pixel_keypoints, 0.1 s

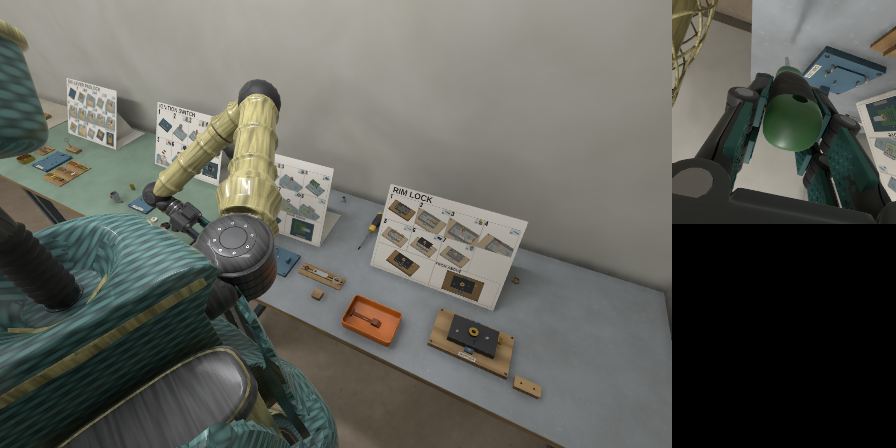R -415 53 1156, 75 65 14, 44 -64 63, 31. Base. Camera 976, -3 -71 -71

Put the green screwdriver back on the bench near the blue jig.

R351495517374534519382522513 B500500500
